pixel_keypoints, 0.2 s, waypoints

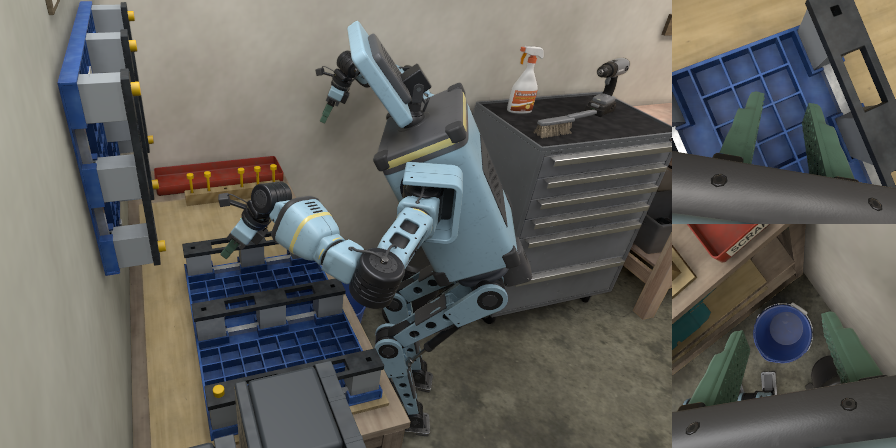R -40 -392 1912, -42 73 54, 11 -55 83, 61. L -265 61 1320, -57 58 58, 28 -53 80, 33. Base. Camera 974, 5 -83 -56

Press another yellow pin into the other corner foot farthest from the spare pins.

R502294500 L416476532400508532389524534 B500500500
